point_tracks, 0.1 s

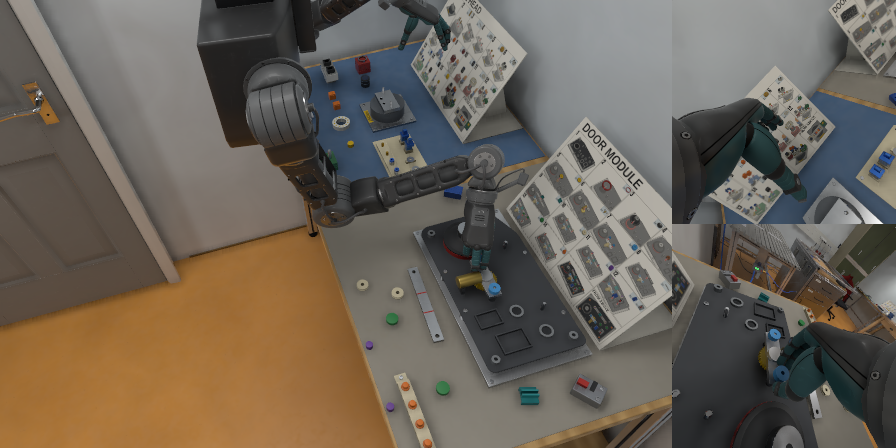R 322 75 1219, 8 65 76, -24 75 -62, 27, tips 14 25 124, 23 67 125, 7 68 125, -10 41 59. L 237 -485 1473, 8 64 76, -99 -2 12, 96, tips 15 12 123, 21 -106 124, 4 -106 125, -13 -107 122. Base. Camera 1097, -8 -63 -77
0: (484.8, 221.7, 1.128)
1: (478.7, 248.3, 1.233)
2: (477.2, 264.7, 1.204)
3: (0.014, 0.025, 0.124)
4: (0.023, 0.067, 0.125)
5: (0.007, 0.068, 0.125)
6: (-0.010, 0.041, 0.059)
10: (424.1, 2.8, 1.381)
11: (400.7, 45.2, 1.480)
12: (443.9, 44.3, 1.466)
13: (0.015, 0.012, 0.123)
14: (0.021, -0.106, 0.124)
15: (0.004, -0.106, 0.125)
16: (-0.013, -0.107, 0.122)
base: (0.000, 0.000, 0.000)

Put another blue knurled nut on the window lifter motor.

0: (484.8, 221.4, 1.127)
1: (477.9, 247.8, 1.233)
2: (478.2, 264.6, 1.203)
3: (0.014, 0.026, 0.124)
4: (0.024, 0.068, 0.125)
6: (-0.010, 0.040, 0.065)
10: (424.1, 2.9, 1.381)
11: (400.7, 45.2, 1.480)
12: (443.8, 44.3, 1.466)
